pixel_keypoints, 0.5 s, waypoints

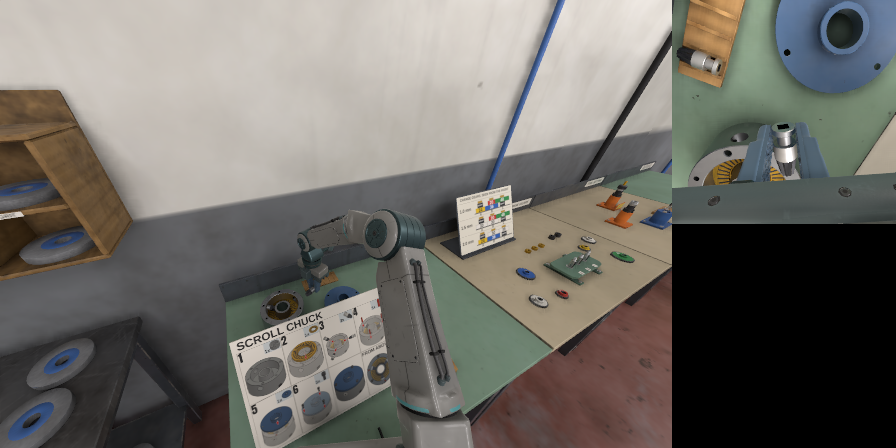R -83 239 854, 0 85 53, 78 33 -54, 21. Base. Camera 772, 0 -85 -53

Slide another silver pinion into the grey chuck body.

R468560591468591577472595592 B501500501
